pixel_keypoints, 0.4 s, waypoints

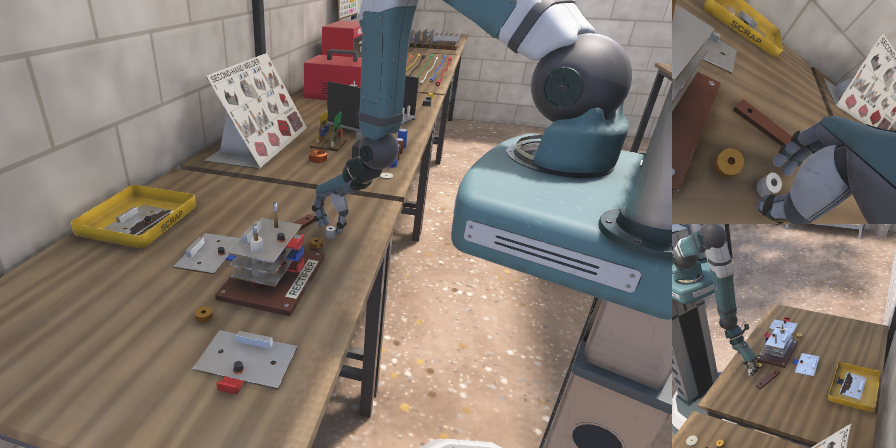R -11 1 1058, -2 87 49, -69 -36 62, 35, tips 15 22 124, 24 72 126, 7 71 125. Base. Camera 552, 2 -87 -49

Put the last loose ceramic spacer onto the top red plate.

R495434506503512505486499505t500500500i500501500m500500500 B500500500
